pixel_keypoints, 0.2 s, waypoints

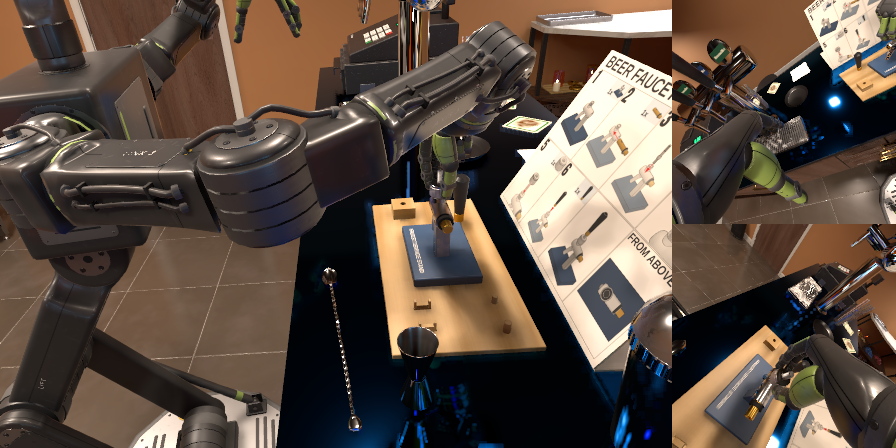R 155 -58 689, 9 85 51, -19 -49 85, 22, tips 13 28 124, 24 64 125, 7 65 124, -10 43 56, -22 42 51. L -139 -384 938, 8 85 52, -99 14 -8, 96, tips 15 12 123, 21 -106 124, 4 -106 125, -13 -107 122, -28 -104 102. Base. Camera 1406, -8 -85 -53

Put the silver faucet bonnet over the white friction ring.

R604323500601448511602435491t504518495i499491497m500493498r500500500l501500500 L421127500 B500500500
